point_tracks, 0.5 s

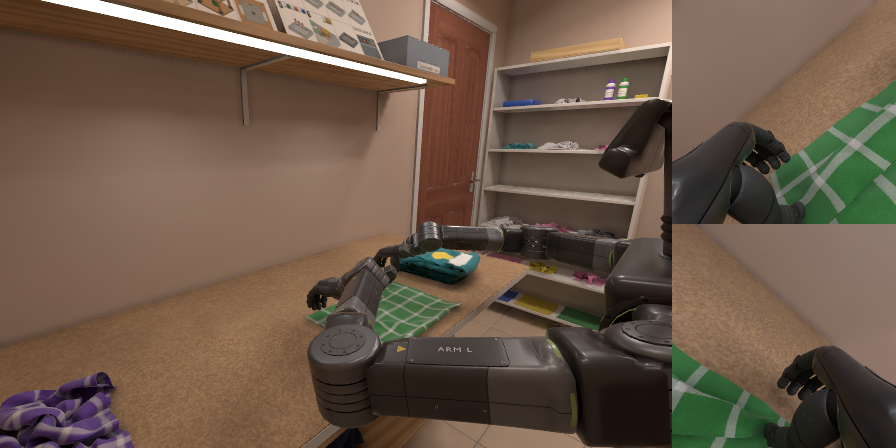R 159 175 1120, -19 90 39, -73 -39 56, 41, tips 15 19 124, 21 75 125, 4 75 125, -13 76 122, -27 77 110. L -18 234 883, -19 87 46, 60 48 -65, 47, tips 15 -16 124, 21 -78 125, 4 -78 125, -12 -78 122, -28 -80 110. Base. Camera 468, 0 -97 -24
0: (390.8, 243.7, 1.074)
1: (389.2, 279.2, 1.103)
2: (374.7, 270.5, 1.137)
3: (0.015, 0.019, 0.124)
4: (0.021, 0.075, 0.125)
5: (0.004, 0.075, 0.125)
6: (-0.013, 0.076, 0.122)
7: (-0.027, 0.077, 0.110)
10: (337.2, 274.8, 0.828)
11: (335.9, 318.9, 0.861)
12: (321.3, 302.6, 0.905)
13: (0.015, -0.016, 0.124)
14: (0.021, -0.078, 0.125)
15: (0.004, -0.078, 0.125)
16: (-0.012, -0.078, 0.122)
17: (-0.028, -0.080, 0.110)
base: (0.000, 0.000, 0.000)

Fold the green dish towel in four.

0: (386.0, 243.3, 1.081)
1: (383.9, 278.3, 1.112)
2: (369.7, 269.4, 1.146)
6: (-0.013, 0.075, 0.122)
7: (-0.027, 0.078, 0.110)
10: (328.9, 271.0, 0.850)
11: (328.0, 314.1, 0.883)
12: (314.1, 298.4, 0.927)
17: (-0.028, -0.081, 0.110)
